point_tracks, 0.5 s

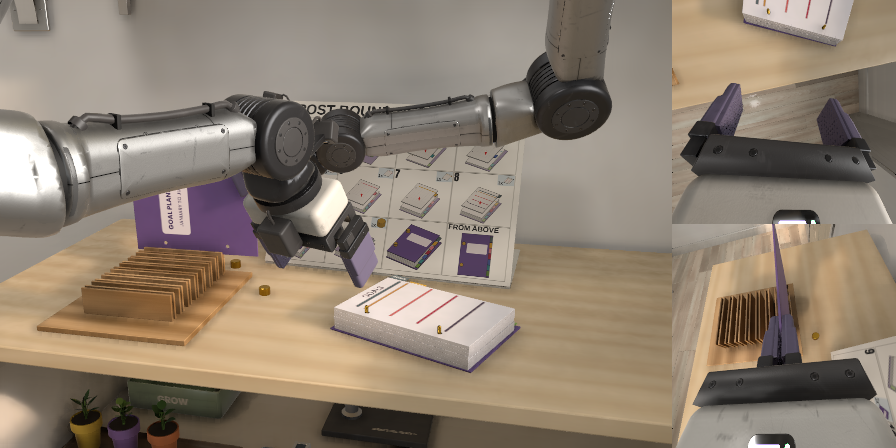R -144 -65 1101, -88 34 33, 24 -29 93, 2. L -14 37 760, 31 68 66, 82 16 -55, 94. Base. Camera 1184, -1 -96 -29
0: (309.5, 153.0, 1.061)
1: (240.9, 183.1, 1.091)
2: (245.9, 179.9, 1.111)
10: (281.9, 177.0, 0.681)
11: (366.3, 267.0, 0.729)
12: (281.2, 247.4, 0.792)
base: (0.000, 0.000, 0.000)

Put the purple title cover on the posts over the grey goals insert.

0: (384.3, 144.9, 1.002)
1: (310.3, 173.7, 1.041)
2: (315.3, 171.8, 1.059)
10: (282.5, 176.9, 0.681)
11: (366.7, 266.9, 0.729)
12: (281.6, 247.3, 0.792)
